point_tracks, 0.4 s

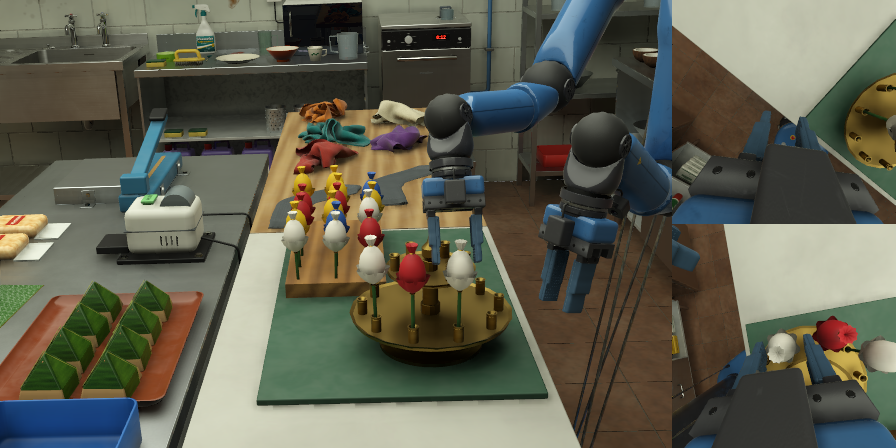R 190 50 1387, 4 99 -13, -100 5 3, 54. L 313 103 1224, -18 96 22, -48 -28 83, 38. Base. Camera 738, -4 -94 -34
0: (451.0, 179.6, 1.402)
1: (479.2, 253.7, 1.385)
2: (432.2, 255.9, 1.388)
10: (581.0, 213.8, 1.197)
11: (546.3, 289.9, 1.247)
12: (575.1, 304.4, 1.200)
base: (0.000, 0.000, 0.000)

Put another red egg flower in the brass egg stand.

0: (428.2, 156.1, 1.472)
1: (454.9, 226.2, 1.456)
2: (410.2, 228.5, 1.458)
10: (580.9, 213.6, 1.198)
11: (546.2, 289.7, 1.248)
12: (575.0, 304.1, 1.200)
